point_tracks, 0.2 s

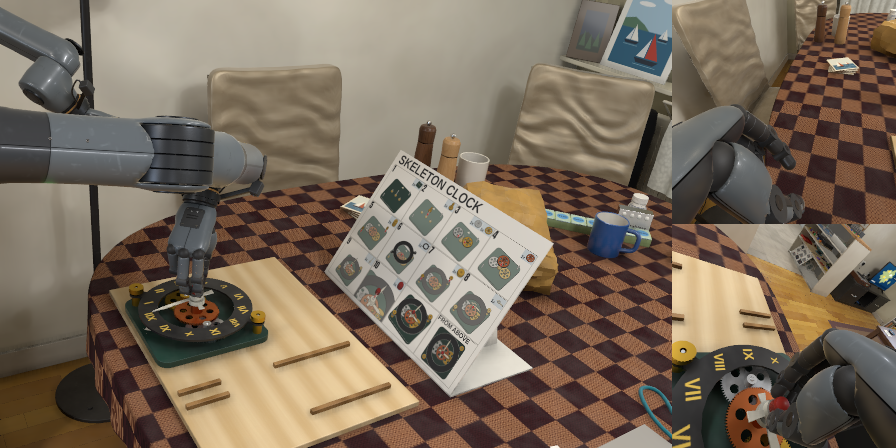R -239 104 1184, -9 90 43, -17 41 -89, 11, tips 17 33 124, 25 61 125, 6 59 125, -14 43 57. L -425 -119 1401, 36 92 14, -38 28 -88, 13, tips 16 -26 123, 25 -67 125, 6 -43 74, -13 -40 67. Base. Camera 736, 11 -89 -44
0: (196.8, 220.7, 1.132)
1: (199.6, 278.9, 1.197)
2: (193.4, 287.6, 1.170)
3: (0.017, 0.033, 0.124)
4: (0.025, 0.061, 0.125)
5: (0.006, 0.059, 0.125)
6: (-0.014, 0.043, 0.057)
10: (103.2, 109.1, 1.385)
11: (121.5, 166.4, 1.386)
12: (132.0, 163.1, 1.415)
13: (0.016, -0.026, 0.123)
14: (0.025, -0.067, 0.125)
15: (0.006, -0.043, 0.074)
16: (-0.013, -0.040, 0.067)
base: (0.000, 0.000, 0.000)

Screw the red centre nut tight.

0: (196.2, 220.2, 1.131)
1: (195.1, 277.7, 1.197)
2: (196.8, 287.6, 1.169)
3: (0.017, 0.032, 0.124)
4: (0.025, 0.062, 0.125)
5: (0.006, 0.061, 0.125)
6: (-0.014, 0.041, 0.057)
10: (102.8, 109.0, 1.384)
11: (121.1, 166.3, 1.386)
12: (131.8, 163.0, 1.416)
15: (0.006, -0.043, 0.075)
